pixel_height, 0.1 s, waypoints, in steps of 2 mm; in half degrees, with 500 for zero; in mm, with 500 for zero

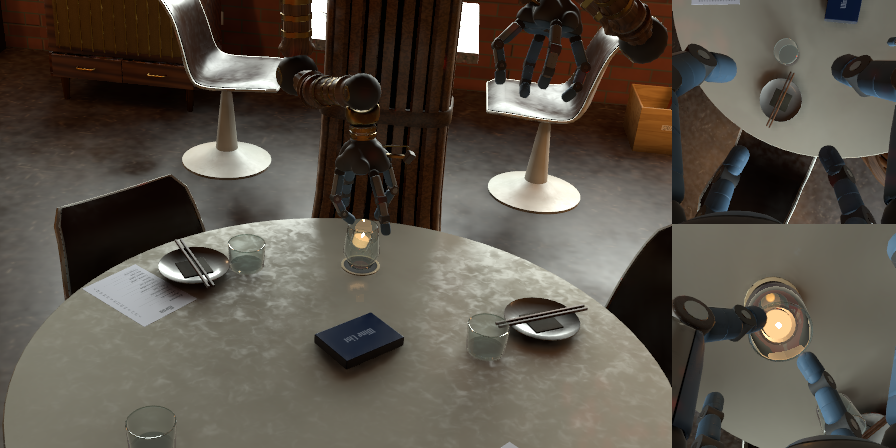R 114 986 1877, 7 98 -18, -93 0 -38, 48, tips 0 -35 179, 116 0 177, 0 33 179, -116 0 177. L 424 610 1746, -19 87 -46, -98 -19 6, 116, tips 0 68 179, 68 0 179, 0 -67 179, -67 0 179. Camera 1852, 2 48 88, 100 -5 0

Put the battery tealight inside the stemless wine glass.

R356197456500500500540t500481500i524500485m500521500r475500484 L534084621499501501501t500500500i500500500m500500500r500500500
